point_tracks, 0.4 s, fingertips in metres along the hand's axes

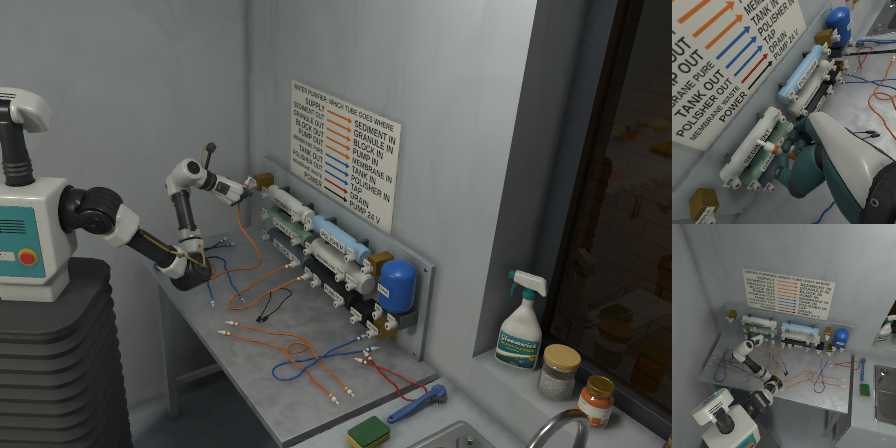R -305 -112 2009, 29 5 96, 84 47 -28, 0, tips 18 37 106, 19 53 108, 6 45 63, -10 43 56, -22 42 51. Base. Camera 1970, 5 -90 -44
0: (226.9, 185.3, 1.894)
1: (241.0, 188.1, 2.012)
2: (245.8, 190.8, 2.006)
3 thumb: (0.018, 0.037, 0.106)
4 index: (0.019, 0.053, 0.108)
5 middle: (0.006, 0.045, 0.063)
6 ring: (-0.010, 0.043, 0.056)
7 little: (-0.022, 0.042, 0.051)
base: (0.000, 0.000, 0.000)

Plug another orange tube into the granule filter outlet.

0: (236.6, 207.9, 1.914)
1: (249.4, 218.5, 2.027)
2: (253.9, 221.2, 2.019)
3 thumb: (0.018, 0.043, 0.103)
4 index: (0.020, 0.047, 0.104)
5 middle: (0.006, 0.044, 0.063)
7 little: (-0.021, 0.042, 0.051)
